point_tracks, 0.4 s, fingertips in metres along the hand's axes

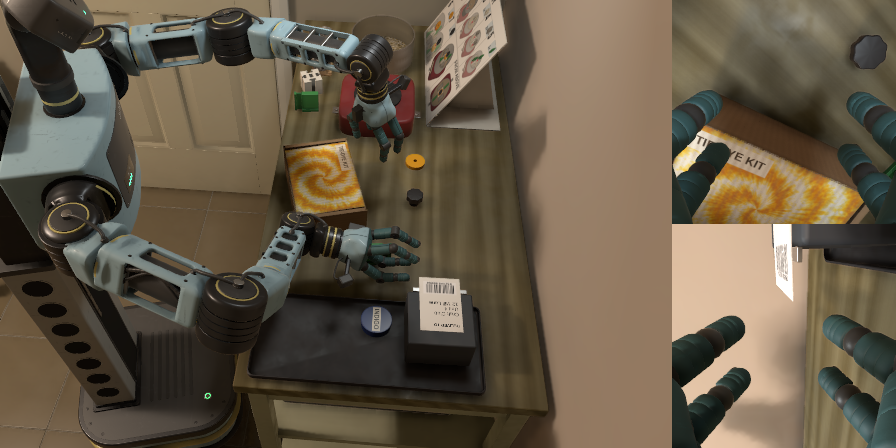R 138 69 1167, 97 23 5, -18 60 78, 44, tips 18 -30 131, 19 30 131, -19 30 131, -19 -30 131. L 86 -178 1292, 11 56 82, 60 62 -50, 72, tips 18 44 131, 19 -44 131, -19 -44 131, -19 44 131. Base. Camera 1040, 0 -63 -78
0: (345.9, 245.0, 1.161)
1: (411.5, 249.7, 1.142)
2: (402.4, 268.3, 1.192)
3 thumb: (0.018, -0.030, 0.131)
4 index: (0.019, 0.030, 0.131)
5 middle: (-0.019, 0.030, 0.131)
6 ring: (-0.019, -0.030, 0.131)
10: (372.2, 98.0, 1.193)
11: (389.6, 151.4, 1.269)
12: (362.2, 127.3, 1.315)
13 thumb: (0.018, 0.044, 0.131)
14 index: (0.019, -0.044, 0.131)
15 middle: (-0.019, -0.044, 0.131)
16 ring: (-0.019, 0.044, 0.131)
base: (0.000, 0.000, 0.000)

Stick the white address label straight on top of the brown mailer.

0: (357.7, 251.8, 1.158)
1: (422.5, 258.9, 1.145)
2: (415.1, 273.0, 1.183)
3 thumb: (0.018, -0.022, 0.131)
4 index: (0.019, 0.022, 0.131)
5 middle: (-0.019, 0.022, 0.131)
6 ring: (-0.019, -0.024, 0.131)
10: (372.2, 98.1, 1.193)
11: (389.7, 151.5, 1.269)
12: (362.1, 127.3, 1.315)
